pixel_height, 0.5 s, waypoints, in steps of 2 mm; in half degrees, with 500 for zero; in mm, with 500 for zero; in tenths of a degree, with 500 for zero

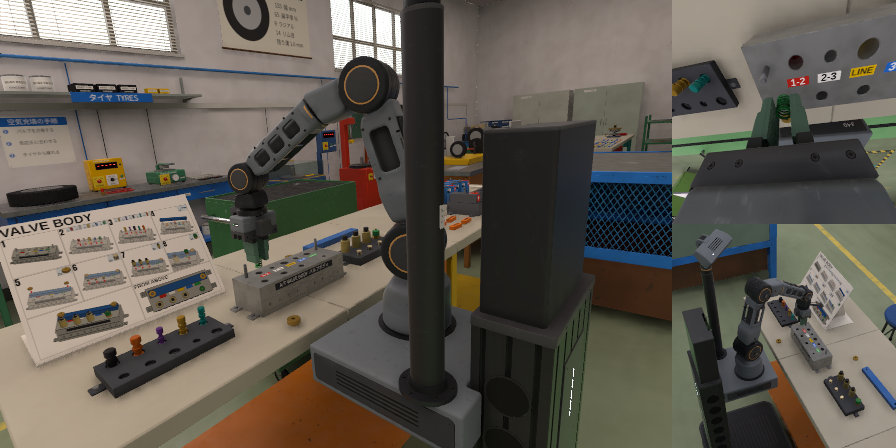R -209 279 857, -2 100 0, 67 1 75, 17. Base. Camera 1262, -2 24 97, 100 7 0

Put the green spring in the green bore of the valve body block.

R298233496501500499483
